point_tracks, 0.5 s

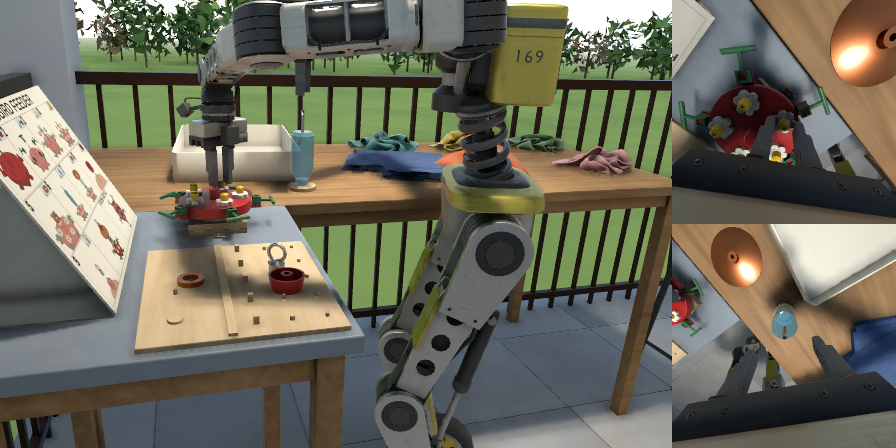R -79 -323 1296, -3 95 32, 10 -32 94, 76. L -236 -92 1110, -3 94 33, 64 -23 74, 26. Base. Camera 1163, 3 -95 -32
0: (302.8, 34.5, 1.257)
1: (298.7, 89.4, 1.251)
2: (305.1, 86.1, 1.341)
10: (217.4, 118.9, 1.071)
11: (228.4, 176.1, 1.127)
12: (210.6, 179.9, 1.093)
base: (0.000, 0.000, 0.000)

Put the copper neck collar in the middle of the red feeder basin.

0: (302.7, 34.6, 1.257)
1: (298.7, 89.5, 1.251)
2: (305.1, 86.2, 1.341)
10: (215.5, 105.8, 1.048)
11: (226.9, 164.9, 1.104)
12: (208.6, 168.4, 1.070)
